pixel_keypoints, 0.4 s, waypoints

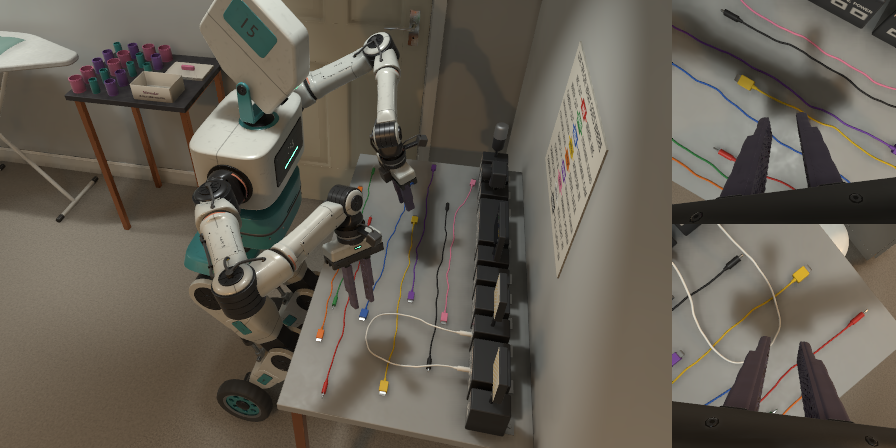R 61 176 1267, 16 88 45, -87 34 -35, 31. L 201 -62 1538, 28 62 73, 41 61 -68, 29. Base. Camera 1159, -2 -74 -68

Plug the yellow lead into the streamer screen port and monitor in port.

R516546499534605499515617499 L561424499573474499565460499 B500500530
